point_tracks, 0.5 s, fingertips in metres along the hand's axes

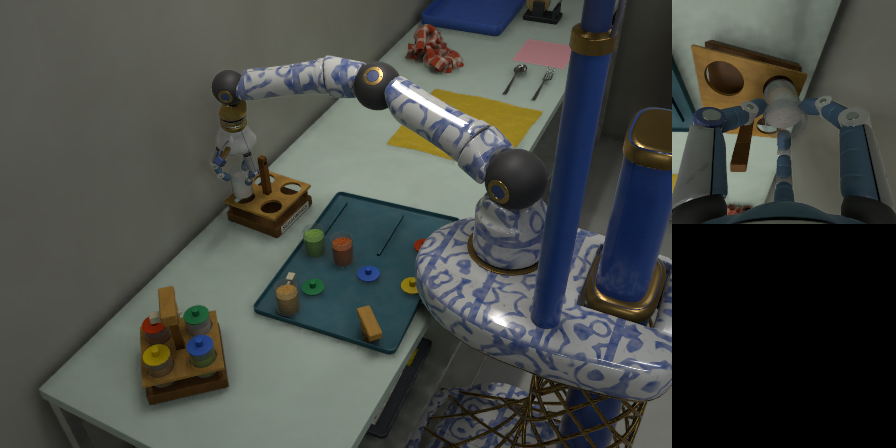R -230 -120 1704, 0 69 73, -69 -53 50, 43, tips 0 -30 146, 26 15 146, -25 14 146. Base. Camera 1927, -7 -77 -63
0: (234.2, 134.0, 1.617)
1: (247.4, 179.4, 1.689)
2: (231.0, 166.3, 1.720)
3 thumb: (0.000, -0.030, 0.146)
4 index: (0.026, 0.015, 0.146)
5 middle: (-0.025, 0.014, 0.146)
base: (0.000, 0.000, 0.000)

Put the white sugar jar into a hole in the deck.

0: (235.6, 137.1, 1.623)
1: (246.3, 180.8, 1.699)
2: (233.8, 170.7, 1.723)
3 thumb: (0.000, -0.010, 0.137)
4 index: (0.000, 0.000, 0.132)
5 middle: (0.001, -0.001, 0.132)
